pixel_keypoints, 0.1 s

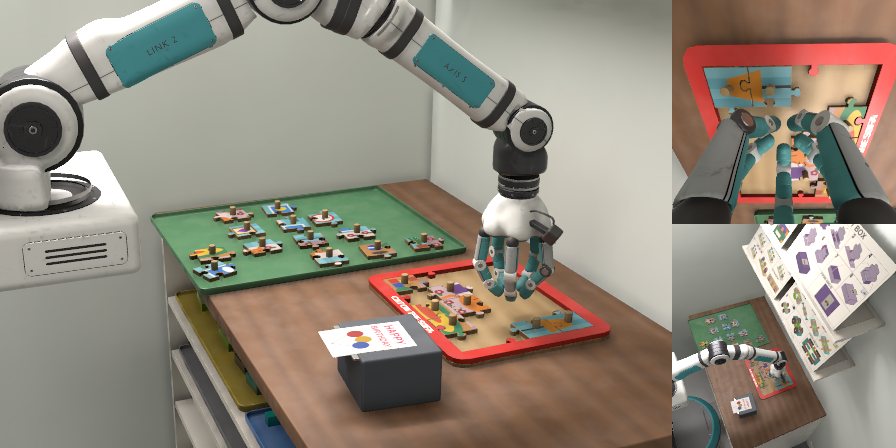R 267 95 1485, 1 94 34, -83 -18 52, 24, tips 0 -20 146, 19 -6 147, 12 16 146, -12 16 147, -19 -6 146. Base. Camera 1423, 0 -94 -34

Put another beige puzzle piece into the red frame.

R645464530653577530630568529t500500500i500500500m500500500r501500500l499500500 B500500500
